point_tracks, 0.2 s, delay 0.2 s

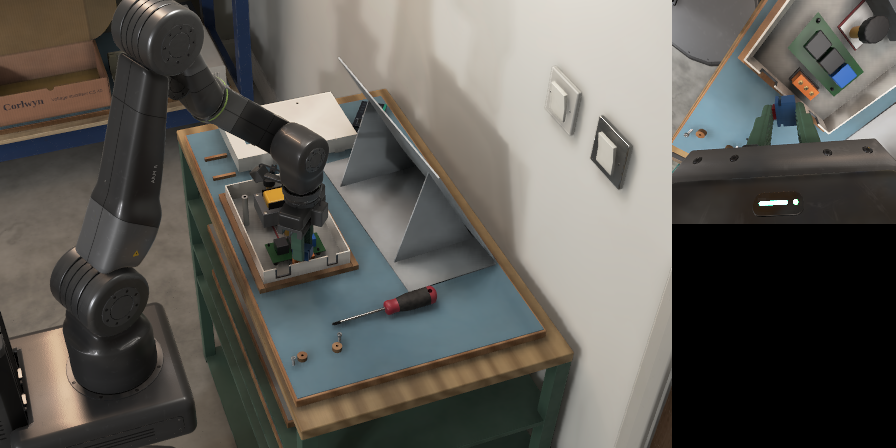R -62 45 1859, -1 76 66, 37 -60 70, 27. Base. Camera 1370, 1 -75 -66
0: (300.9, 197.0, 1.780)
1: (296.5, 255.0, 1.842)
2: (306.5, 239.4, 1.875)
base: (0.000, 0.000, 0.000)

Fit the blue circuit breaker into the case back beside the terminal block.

0: (281.3, 199.4, 1.780)
1: (285.2, 255.9, 1.846)
2: (280.7, 242.9, 1.872)
